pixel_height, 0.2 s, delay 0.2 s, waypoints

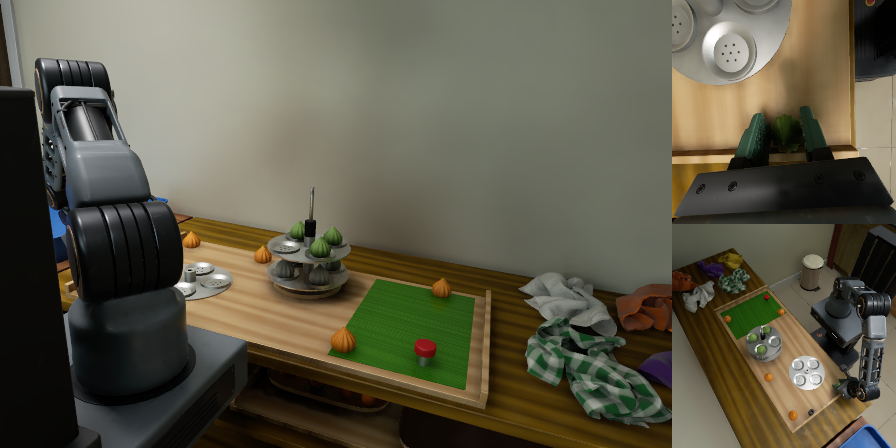R -472 419 910, 49 86 -12, -25 0 -97, 36. Base. Camera 466, 2 30 95, 100 -7 0

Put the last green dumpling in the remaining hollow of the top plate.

R130246097500501501499 B500500499
